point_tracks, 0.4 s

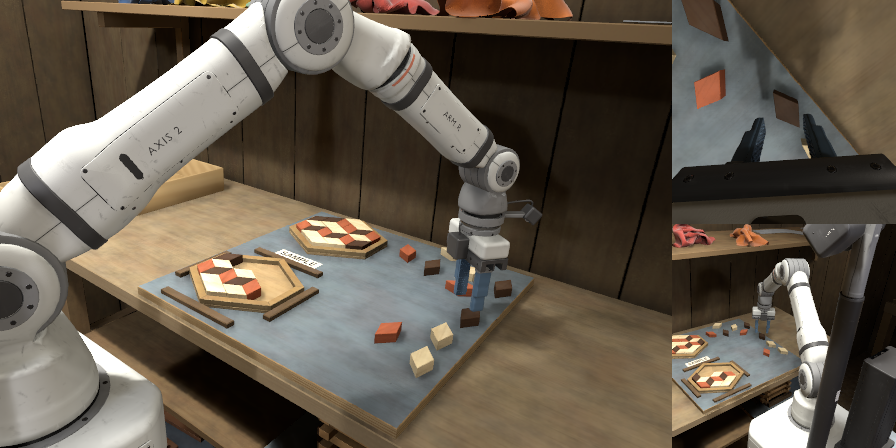R 223 120 873, -4 93 37, 28 37 -89, 44. Base. Camera 495, 4 -93 -37
0: (478.1, 228.6, 0.828)
1: (458.4, 285.4, 0.901)
2: (477.6, 304.2, 0.845)
base: (0.000, 0.000, 0.000)

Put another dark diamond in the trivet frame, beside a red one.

0: (482.2, 232.3, 0.828)
1: (462.3, 288.7, 0.901)
2: (482.0, 307.8, 0.845)
